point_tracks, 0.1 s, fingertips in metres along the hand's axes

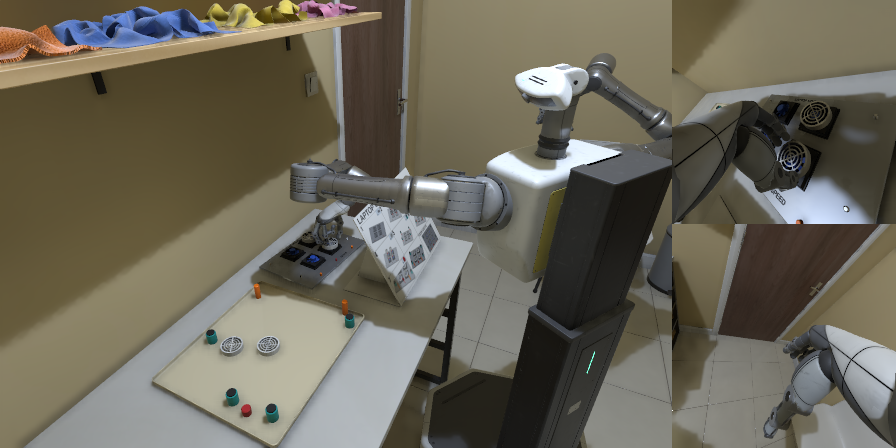R 803 -368 1504, 5 87 49, -46 -42 79, 104, tips 9 -10 133, 25 112 135, 7 113 135, -11 113 131. L -24 49 1462, 5 87 49, 93 -22 30, 49, tips 13 -18 134, 26 -83 136, 7 -83 136, -11 -43 71. Base. Camera 819, -5 -87 -49
0: (560.6, 89.5, 1.445)
1: (568.5, 127.0, 1.455)
2: (539.0, 119.4, 1.552)
3 thumb: (0.009, -0.010, 0.133)
4 index: (0.025, 0.112, 0.135)
5 middle: (0.007, 0.113, 0.135)
6 ring: (-0.011, 0.113, 0.131)
10: (326.4, 206.9, 1.403)
11: (337.3, 234.6, 1.472)
12: (319.3, 239.0, 1.452)
13 thumb: (0.013, -0.018, 0.134)
14 index: (0.026, -0.083, 0.136)
15 middle: (0.007, -0.083, 0.136)
16 ring: (-0.011, -0.043, 0.071)
base: (0.000, 0.000, 0.000)

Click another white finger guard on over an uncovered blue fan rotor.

0: (560.6, 89.4, 1.445)
1: (568.5, 126.9, 1.455)
2: (539.0, 119.4, 1.552)
10: (326.4, 206.9, 1.403)
11: (336.5, 234.7, 1.471)
12: (320.1, 238.8, 1.452)
13 thumb: (0.013, -0.020, 0.134)
14 index: (0.025, -0.080, 0.136)
15 middle: (0.007, -0.080, 0.135)
16 ring: (-0.011, -0.043, 0.072)
